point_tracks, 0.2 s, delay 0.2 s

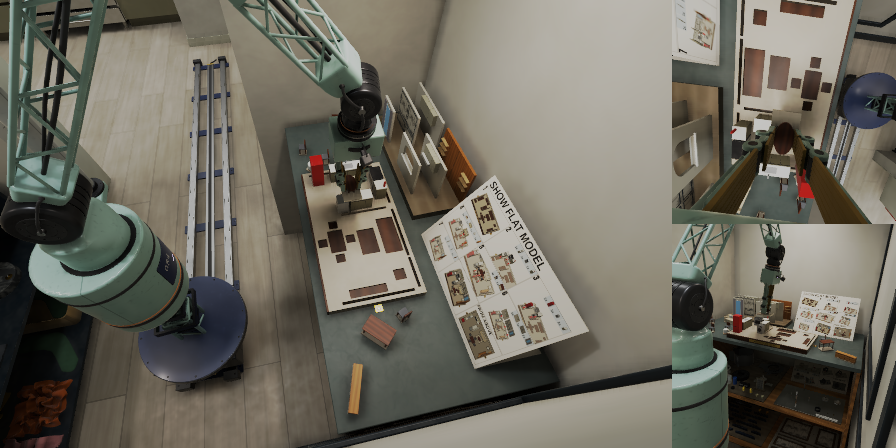R 43 -126 983, -2 42 91, -98 17 -10, 34. Base. Camera 949, -1 -54 -84
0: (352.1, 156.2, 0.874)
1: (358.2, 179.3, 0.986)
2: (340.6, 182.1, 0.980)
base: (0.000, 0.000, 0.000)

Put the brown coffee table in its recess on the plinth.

0: (368.9, 190.4, 0.860)
1: (372.1, 211.1, 0.970)
2: (357.4, 213.6, 0.965)
